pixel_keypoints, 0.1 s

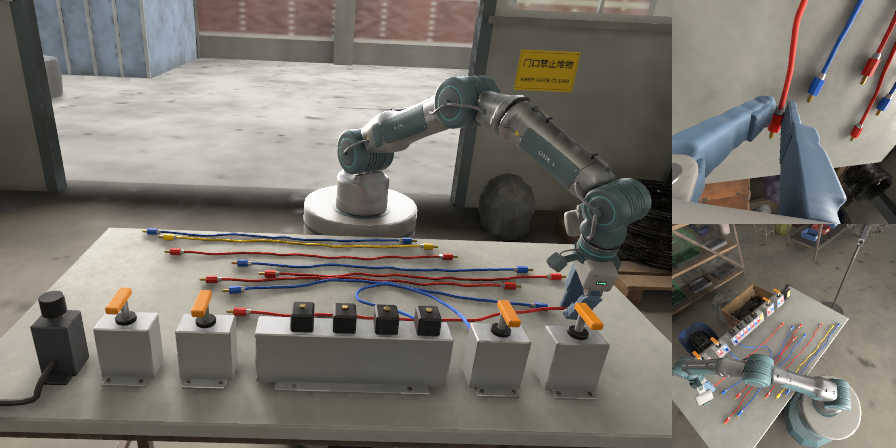R 457 162 984, -2 78 62, 11 -62 78, 13. Base. Camera 1369, 4 -91 -40

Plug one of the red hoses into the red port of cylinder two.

R749536487732614487731600483 B500500500
